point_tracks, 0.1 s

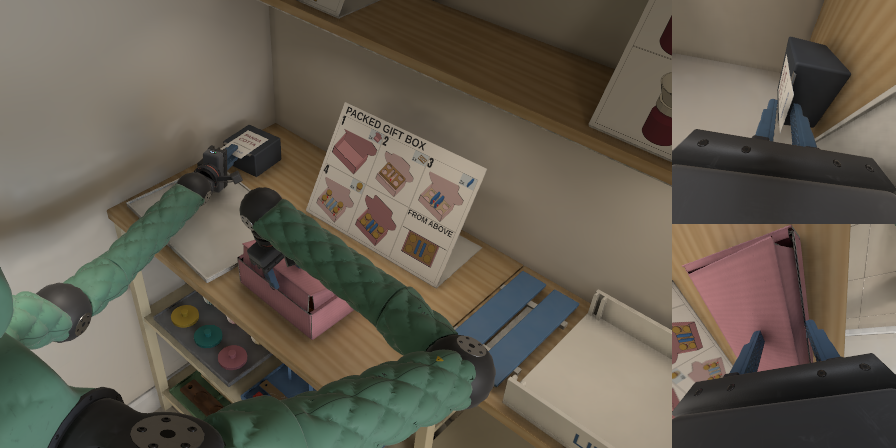R -109 105 1588, 16 64 75, -69 62 -37, 59. L -279 -193 1996, 37 -52 77, -7 81 58, 20. Base. Camera 1225, 0 -76 -65
0: (271.8, 237.0, 1.497)
1: (297.5, 259.8, 1.603)
2: (271.4, 283.5, 1.573)
10: (209.9, 172.7, 1.904)
11: (232.1, 158.3, 2.008)
12: (231.9, 145.5, 1.984)
base: (0.000, 0.000, 0.000)

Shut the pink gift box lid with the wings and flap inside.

0: (273.6, 238.5, 1.503)
1: (297.2, 263.3, 1.608)
2: (271.0, 285.8, 1.575)
10: (210.0, 172.5, 1.903)
11: (232.2, 158.1, 2.007)
12: (232.0, 145.3, 1.984)
